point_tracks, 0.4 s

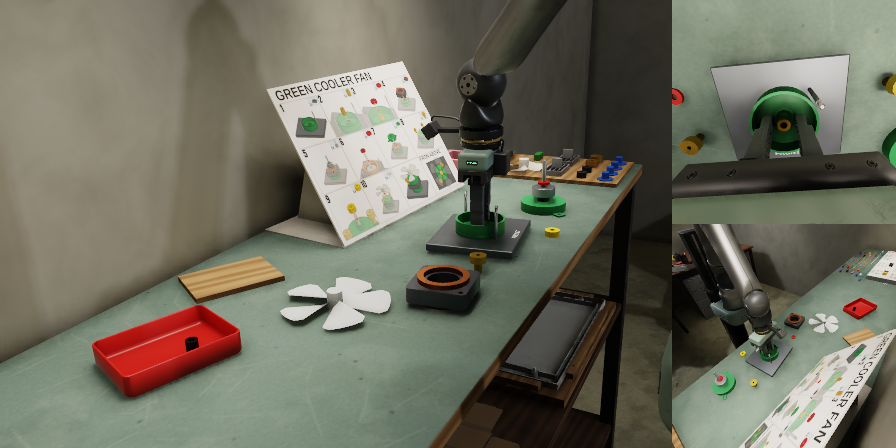R 242 -13 1099, 6 94 33, 43 -32 84, 28. Base. Camera 404, -7 -94 -33
0: (479.9, 145.4, 1.059)
1: (475.8, 220.0, 1.078)
2: (482.8, 211.1, 1.119)
base: (0.000, 0.000, 0.000)

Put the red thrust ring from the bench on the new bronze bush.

0: (476.7, 131.0, 1.043)
1: (472.7, 207.1, 1.062)
2: (480.0, 198.5, 1.102)
